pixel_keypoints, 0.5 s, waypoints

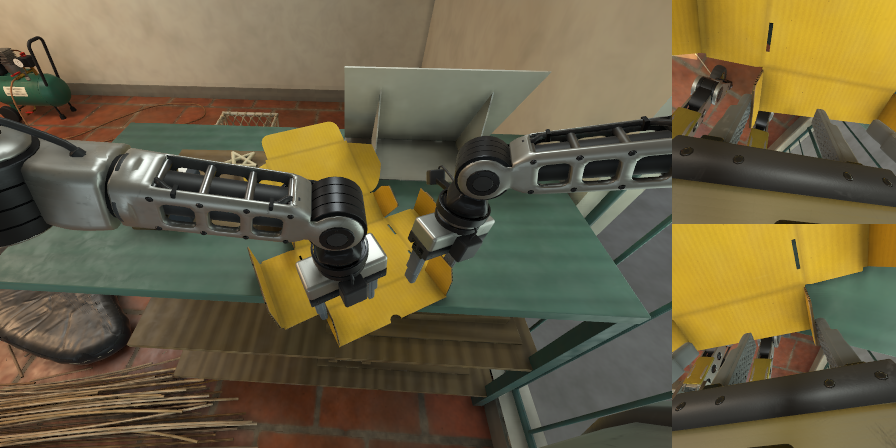R 164 76 510, -7 69 72, 92 -24 32, 70. L 16 121 469, 8 63 77, 92 -35 19, 70. Base. Head -12 49. Camera 1330, 0 -66 -75

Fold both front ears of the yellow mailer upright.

R630493541584570525595567496 L485572510519607495504621534 B500500500
